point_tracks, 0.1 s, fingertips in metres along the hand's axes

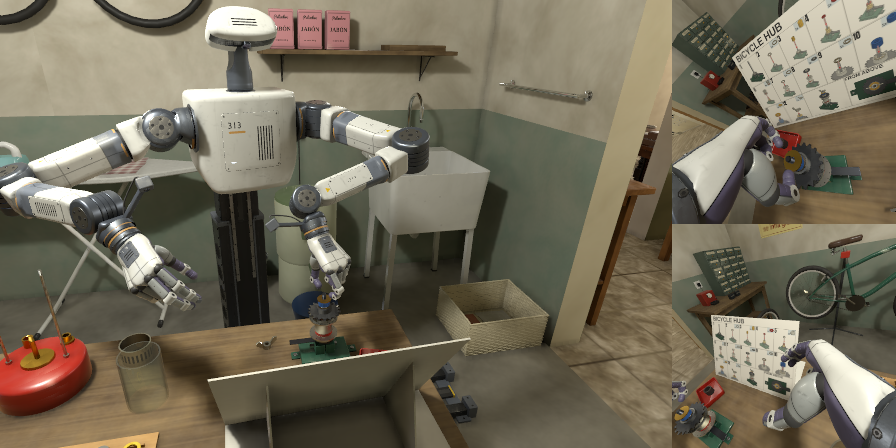R -270 117 767, 67 57 49, 31 38 -87, 80, tips 15 -1 124, 24 94 125, 6 94 125, -10 40 66, -21 39 59. L -23 164 963, -1 92 40, -62 -32 72, 23, tips 17 -20 108, 17 -71 109, 6 -44 64, -10 -42 57, -22 -41 52. Base. Camera 1470, 1 -92 -40
0: (132.2, 251.6, 0.709)
1: (190.3, 272.8, 0.811)
2: (190.4, 300.5, 0.724)
3 thumb: (0.015, -0.001, 0.124)
4 index: (0.024, 0.094, 0.125)
5 middle: (0.006, 0.094, 0.125)
6 ring: (-0.010, 0.040, 0.066)
7 little: (-0.021, 0.039, 0.059)
10: (325.5, 247.3, 0.916)
11: (319.9, 289.0, 0.979)
12: (331.0, 297.1, 0.948)
13 thumb: (0.017, -0.020, 0.108)
14 index: (0.017, -0.071, 0.109)
15 middle: (0.006, -0.044, 0.064)
16 ring: (-0.010, -0.042, 0.057)
17 little: (-0.022, -0.041, 0.052)
base: (0.000, 0.000, 0.000)

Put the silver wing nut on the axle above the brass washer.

10: (325.5, 244.5, 0.913)
11: (319.3, 286.1, 0.978)
12: (331.6, 295.1, 0.943)
13 thumb: (0.016, -0.017, 0.107)
14 index: (0.016, -0.075, 0.108)
15 middle: (0.006, -0.045, 0.069)
16 ring: (-0.010, -0.041, 0.062)
17 little: (-0.022, -0.040, 0.054)
